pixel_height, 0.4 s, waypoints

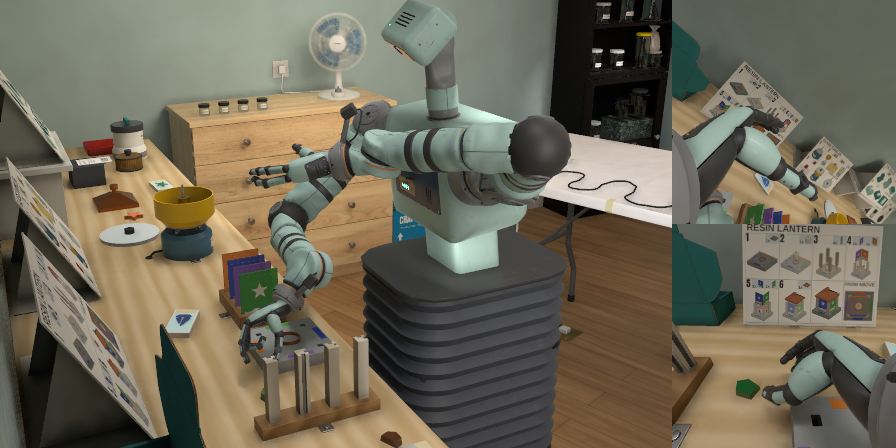R -152 728 1290, 4 73 -68, -100 0 -6, 24, tips 13 14 104, 13 65 105, 5 37 63. L -113 369 1356, -64 5 76, 71 -33 62, 81, tips 13 10 103, 18 -89 104, 3 -89 105. Base. Camera 783, -1 34 94, 100 2 0

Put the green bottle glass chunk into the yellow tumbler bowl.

R268379025500509500501t500501500i500498500m500500500 L275160413500500500500 B500500500
